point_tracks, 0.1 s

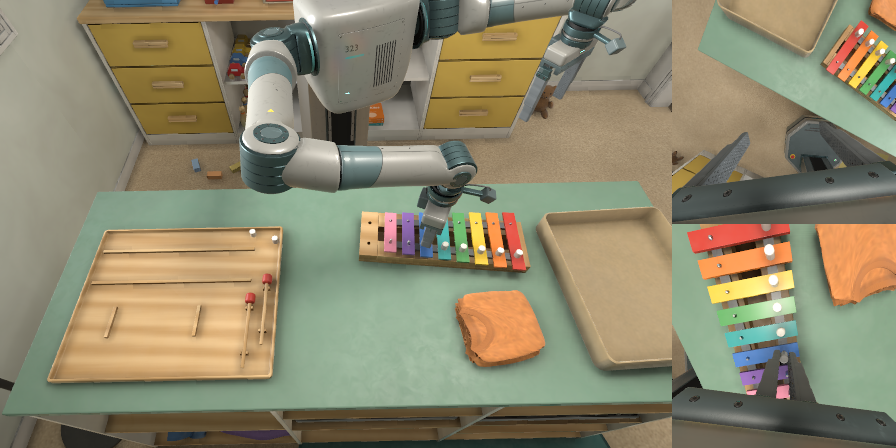R 224 36 941, 1 57 82, -40 76 -51, 15. L 517 -300 970, 1 57 82, -79 50 -34, 128. Base. Camera 1658, -1 -57 -82
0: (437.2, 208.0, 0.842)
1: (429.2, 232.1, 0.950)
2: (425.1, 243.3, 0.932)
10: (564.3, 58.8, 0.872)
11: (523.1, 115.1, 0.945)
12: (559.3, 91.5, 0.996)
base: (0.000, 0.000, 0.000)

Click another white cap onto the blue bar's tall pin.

0: (436.7, 210.0, 0.847)
1: (428.5, 234.6, 0.953)
2: (425.2, 243.9, 0.938)
10: (564.2, 58.8, 0.872)
11: (523.1, 115.1, 0.945)
12: (559.3, 91.5, 0.996)
